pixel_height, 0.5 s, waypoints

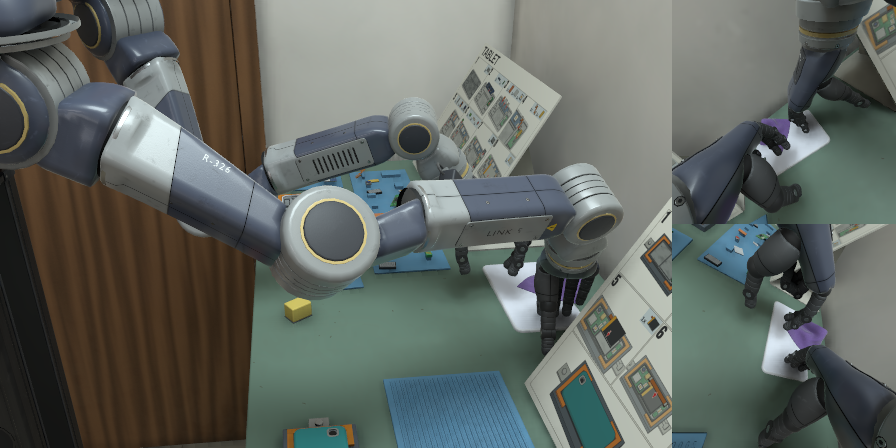R 269 533 753, -2 99 -13, 26 13 96, 96, tips 15 -12 123, 21 106 124, 4 106 125, -13 107 122, -28 104 102. L 207 492 852, -1 100 0, -100 -1 -8, 52, tips 16 -13 124, 25 -80 126, 5 -80 126, -10 -40 65, -22 -40 58. Base. Camera 559, -1 44 90, 100 3 0

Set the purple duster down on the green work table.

R544334016496500502500t500500500i500500500m500496502r500500500 L558240077500500499499t499500501i498500499m501500499r500500501l500501501 B500500500
